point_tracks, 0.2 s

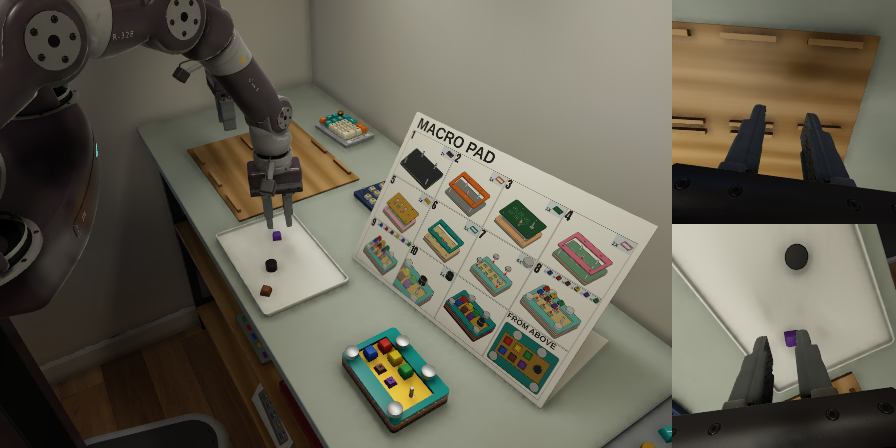R -110 -10 1000, 1 79 61, -98 12 -14, 25. L -253 -240 1201, 0 78 62, -41 -57 72, 36. Base. Camera 683, -1 -78 -63
0: (272.8, 164.8, 0.926)
1: (289.6, 216.6, 1.003)
2: (266.3, 219.3, 0.997)
10: (218.8, 69.7, 1.126)
11: (223.2, 114.7, 1.221)
12: (229.4, 124.8, 1.181)
base: (0.000, 0.000, 0.000)

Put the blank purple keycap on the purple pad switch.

0: (270.6, 171.0, 0.951)
1: (286.6, 221.1, 1.028)
2: (263.9, 223.4, 1.022)
10: (218.9, 69.8, 1.126)
11: (223.3, 114.7, 1.221)
12: (229.5, 124.9, 1.181)
